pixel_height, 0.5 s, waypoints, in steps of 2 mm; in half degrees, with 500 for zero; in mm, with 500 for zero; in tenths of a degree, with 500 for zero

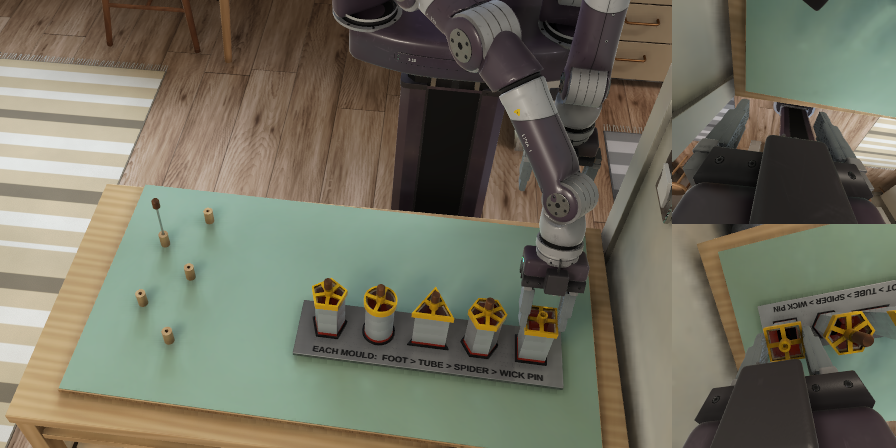R 333 1042 688, -4 95 -32, -99 0 15, 51. L 381 979 927, 0 100 0, -99 0 15, 94. Base. Camera 2018, 0 76 65, 100 0 0

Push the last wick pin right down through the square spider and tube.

R542317488501500500522 L552183520500500500500 B500500500
